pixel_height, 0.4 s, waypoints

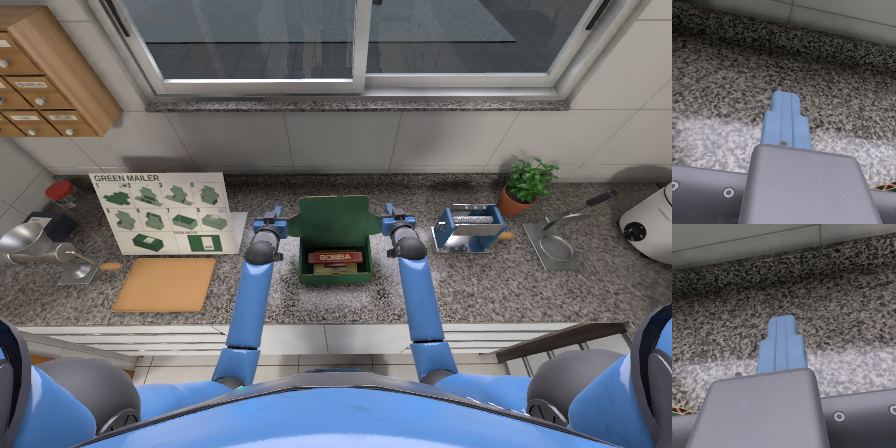R 176 683 533, -9 37 92, 100 2 9, 0. L -189 683 520, 3 38 93, 100 -2 -2, 0. Base. Head -1 56. Camera 850, 0 82 57, 100 0 0

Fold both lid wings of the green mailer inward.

R386213167500501499501 L281217167500500500500 B500500500
